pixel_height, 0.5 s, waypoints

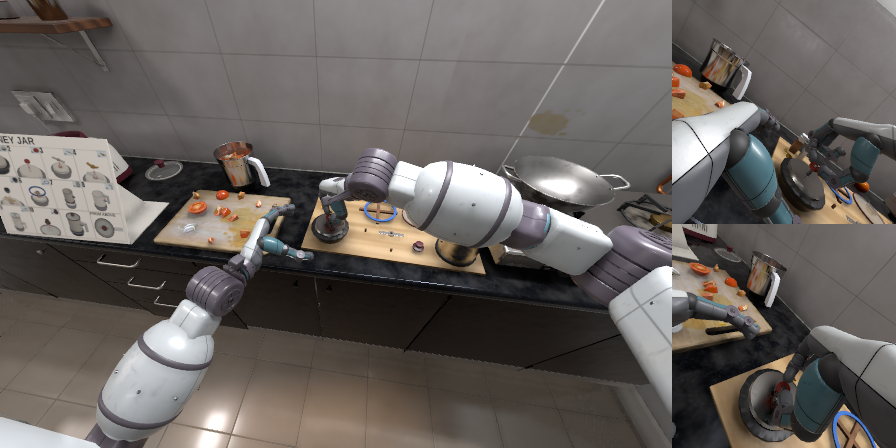R -15 473 472, -9 100 2, -43 -6 90, 5, tips 24 39 133, 27 74 135, 9 55 85. L -101 475 418, 86 30 41, 39 13 -91, 119, tips 21 26 145, 30 -143 146, 6 -143 147. Base. Head 10 47. Camera 545, 0 73 68, 100 0 0

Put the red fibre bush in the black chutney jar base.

R330220053500500500497t500502499i500499499m500500500 L299230071t500501500m500500500 B500500500
